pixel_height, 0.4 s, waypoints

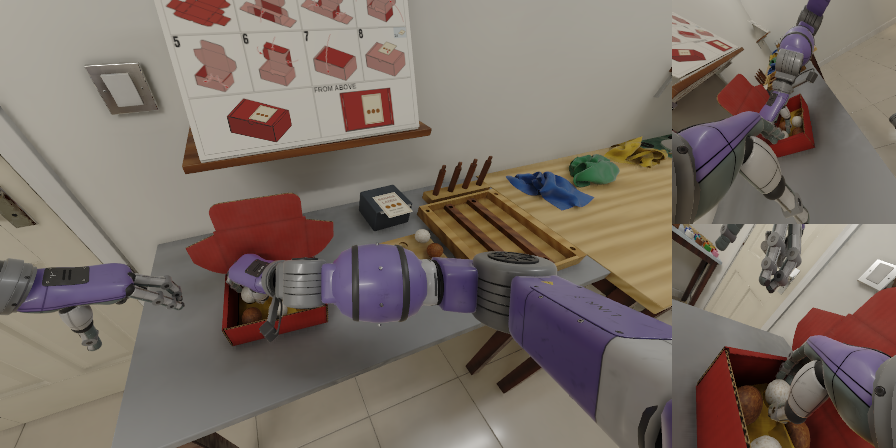R -189 481 319, -24 94 25, -83 -34 45, 33, tips 16 18 125, 24 66 125, 7 66 126, -10 43 56. L -313 385 200, 7 100 4, -82 8 -57, 96, tips 15 12 123, 24 -106 124, 6 -106 125, -10 -40 67. Base. Head -15 42. Camera 530, 0 67 74, 100 0 0

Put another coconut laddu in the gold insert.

R249291043500500500485t500513498i499496499m499493498r500500500 L136320146t500500499i500500500m500500500r500500500 B500500500
